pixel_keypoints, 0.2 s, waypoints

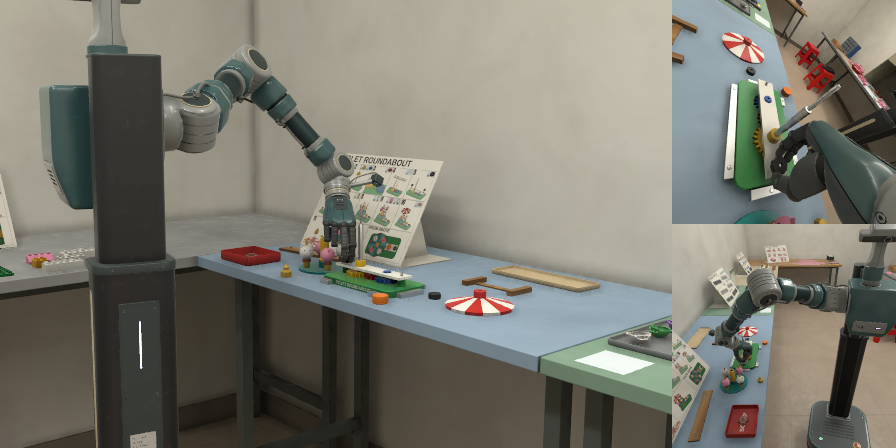R 24 74 1956, 0 99 16, 10 16 -98, 21, tips 15 29 124, 24 65 126, 7 65 125, -10 40 65, -21 39 58. Base. Camera 424, 0 -99 -15

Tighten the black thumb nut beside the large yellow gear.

R509470500510543496508546504t501510497i499494498m499494498r500500497l501500498 B500500500
